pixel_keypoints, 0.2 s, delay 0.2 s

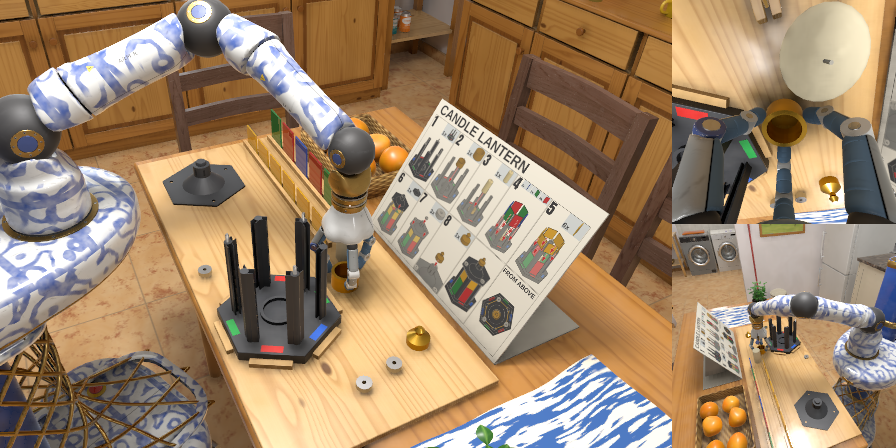R 17 85 1062, -3 80 61, 95 21 -23, 49, tips 0 -32 147, 28 16 147, -28 16 147. Base. Camera 763, 3 -79 -61

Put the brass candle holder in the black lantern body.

R511491502496565500521574504t500524490i470482484m530482485 B500500500
